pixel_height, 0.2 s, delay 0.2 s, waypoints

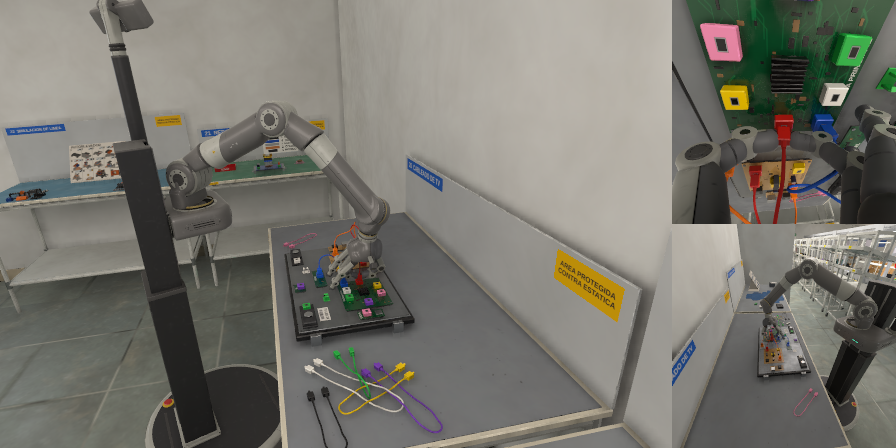R 36 674 1233, -17 94 29, -97 -11 -20, 10, tips 0 -18 156, 30 95 176, 0 15 158, -30 94 177. Base. Camera 739, -2 36 93, 100 6 0

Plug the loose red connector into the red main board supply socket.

R357279051501500499490t500521486i500500500m500465475r500500500 B500500500
